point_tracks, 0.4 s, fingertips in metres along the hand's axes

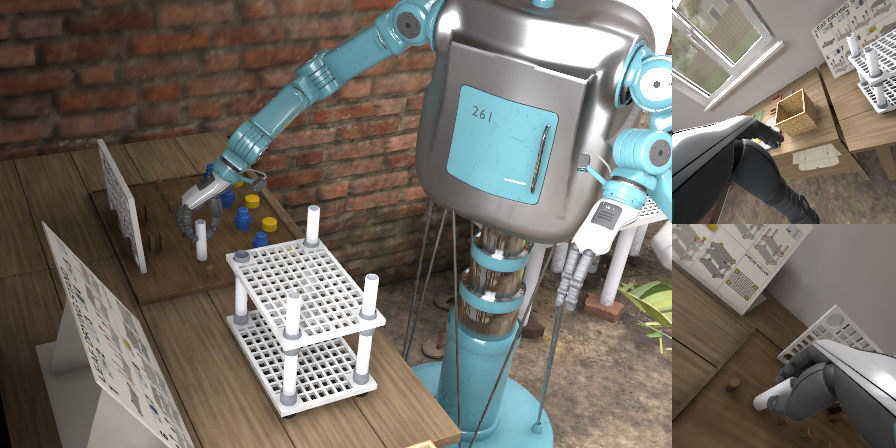R -282 21 1732, -7 85 52, -94 12 -32, 15, tips 16 31 124, 21 61 125, 4 61 125. L 376 91 1280, -7 85 53, 58 -40 71, 96, tips 15 12 123, 21 -106 124, 4 -106 125. Base. Camera 1037, 7 -85 -53
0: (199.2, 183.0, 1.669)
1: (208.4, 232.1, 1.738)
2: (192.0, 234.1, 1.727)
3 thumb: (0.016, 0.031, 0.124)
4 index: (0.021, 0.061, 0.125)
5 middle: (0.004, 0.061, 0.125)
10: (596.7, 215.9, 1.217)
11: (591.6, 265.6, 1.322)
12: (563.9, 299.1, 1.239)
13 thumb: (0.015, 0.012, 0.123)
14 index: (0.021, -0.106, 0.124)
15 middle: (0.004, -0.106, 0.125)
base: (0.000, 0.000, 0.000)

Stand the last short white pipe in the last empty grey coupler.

0: (203.3, 155.0, 1.607)
1: (209.1, 207.2, 1.674)
2: (199.4, 208.8, 1.666)
3 thumb: (0.016, 0.038, 0.122)
4 index: (0.021, 0.058, 0.124)
5 middle: (0.004, 0.058, 0.124)
10: (596.8, 215.9, 1.217)
11: (591.6, 265.5, 1.322)
12: (563.9, 299.1, 1.239)
